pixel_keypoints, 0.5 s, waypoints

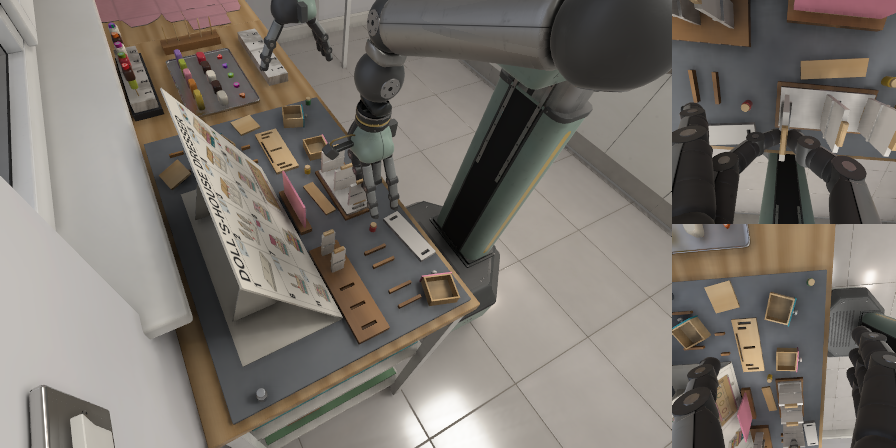R -92 -380 843, -4 58 81, 89 -36 30, 126, tips 0 -75 145, 23 74 147, 0 74 147, -23 74 147. L 55 -90 758, -5 59 81, -47 -73 50, 1, tips 0 10 144, 23 -84 143, 0 -9 146, -23 -82 144. Base. Camera 1471, 5 -58 -81

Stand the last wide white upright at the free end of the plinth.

R456165499 L533366504524431502528438506t500491496i500496497m500515493r500500500 B500500500
